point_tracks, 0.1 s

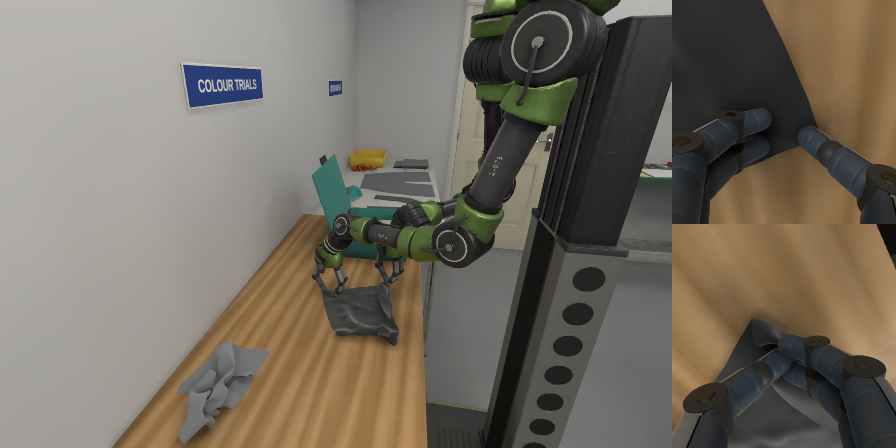R 165 174 1108, 1 92 38, 74 25 -62, 0, tips 0 -4 146, 12 5 146, -12 5 147. L -19 208 1106, 3 93 37, -93 -11 36, 20, tips 0 19 145, 12 -18 147, -12 -18 146. Base. Camera 1494, 0 -92 -38
0: (388.8, 243.6, 1.062)
1: (384.1, 276.5, 1.114)
2: (389.4, 278.7, 1.102)
3: (0.000, -0.004, 0.146)
4: (0.012, 0.005, 0.146)
5: (-0.012, 0.005, 0.147)
10: (327.6, 254.6, 1.062)
11: (323.4, 287.3, 1.113)
12: (335.0, 289.5, 1.099)
13: (0.000, 0.019, 0.145)
14: (0.012, -0.018, 0.147)
15: (-0.012, -0.018, 0.146)
base: (0.000, 0.000, 0.000)

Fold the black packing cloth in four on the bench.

0: (388.8, 243.6, 1.062)
1: (384.1, 276.4, 1.114)
2: (389.5, 278.7, 1.102)
3: (0.000, 0.019, 0.132)
4: (0.012, -0.012, 0.138)
5: (-0.012, -0.013, 0.138)
10: (327.9, 255.5, 1.062)
11: (324.3, 288.3, 1.113)
12: (335.2, 290.4, 1.099)
13: (0.000, 0.017, 0.145)
14: (0.012, -0.016, 0.146)
15: (-0.012, -0.016, 0.146)
